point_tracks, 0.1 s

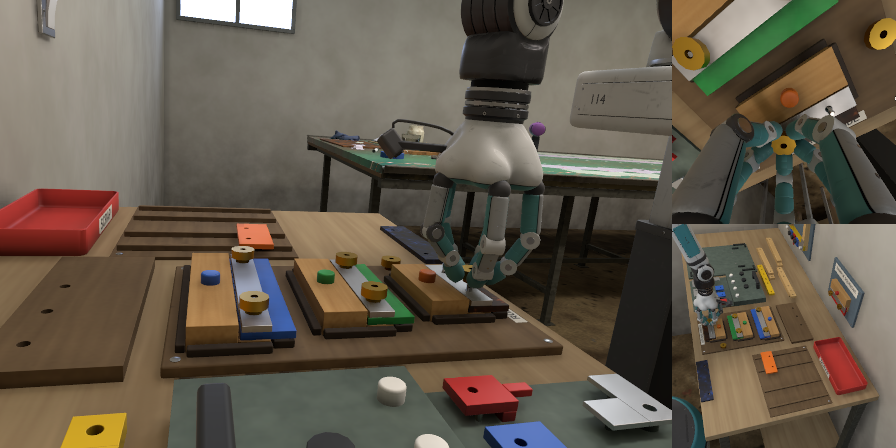R 139 45 511, -8 97 23, 95 0 32, 19, tips 0 -17 146, 16 -5 146, 10 14 146, -10 14 146, -17 -6 146. Base. Camera 195, 8 -97 -23
0: (488.3, 149.9, 0.483)
1: (454.2, 267.5, 0.505)
2: (486.5, 266.5, 0.517)
3: (0.000, -0.017, 0.146)
4: (0.016, -0.005, 0.146)
5: (0.010, 0.014, 0.146)
6: (-0.010, 0.014, 0.146)
7: (-0.017, -0.006, 0.146)
base: (0.000, 0.000, 0.000)

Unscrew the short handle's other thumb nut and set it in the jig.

0: (490.8, 137.4, 0.480)
1: (463.1, 256.1, 0.504)
2: (482.5, 255.6, 0.511)
3: (0.000, -0.009, 0.142)
4: (0.006, -0.005, 0.141)
5: (0.001, 0.006, 0.140)
6: (-0.004, 0.006, 0.141)
7: (-0.005, -0.002, 0.140)
